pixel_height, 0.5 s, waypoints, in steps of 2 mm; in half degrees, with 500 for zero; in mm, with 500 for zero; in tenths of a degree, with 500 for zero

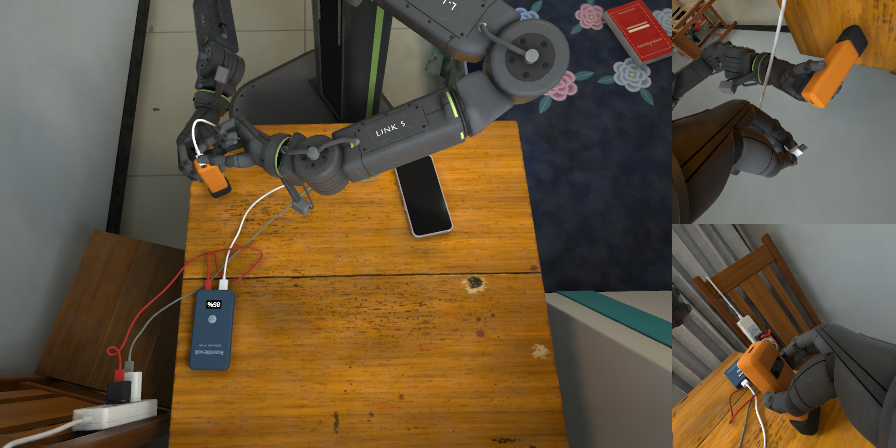R -230 817 391, 41 28 -87, -91 1 -42, 29, tips 13 17 104, 19 59 105, 6 59 105, -8 36 47, -18 35 43. L -206 698 360, -97 8 -21, 17 -38 -91, 0, tips 12 -35 104, 20 -46 106, 5 -47 104, -9 -36 47, -18 -35 43. Base. Camera 1551, 0 94 34, 100 0 0

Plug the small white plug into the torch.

R208170367500500500486t501515497i500495499m500492497r500500500l500500501 L197142421550488508500t509461473i495522488m499519489r500499500l500500500 B500500500
